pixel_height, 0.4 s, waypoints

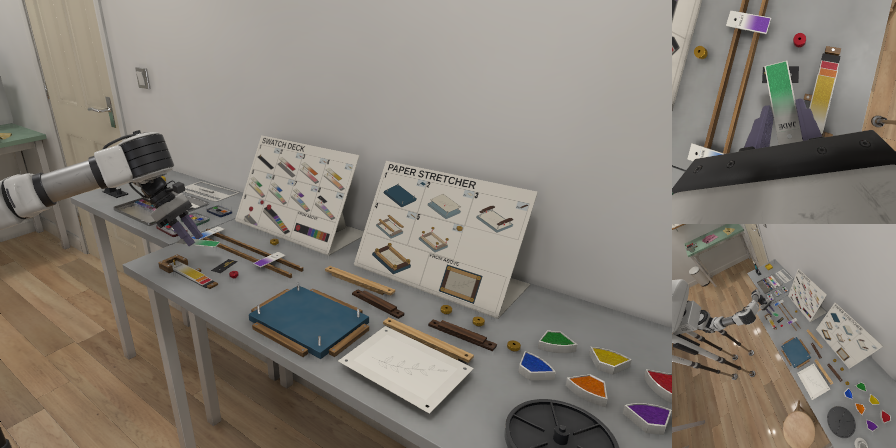R -416 598 1283, 55 82 -16, -27 0 -96, 33. Base. Camera 680, -1 41 91, 100 3 0

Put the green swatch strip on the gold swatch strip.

R184245069499536500468 B500500500
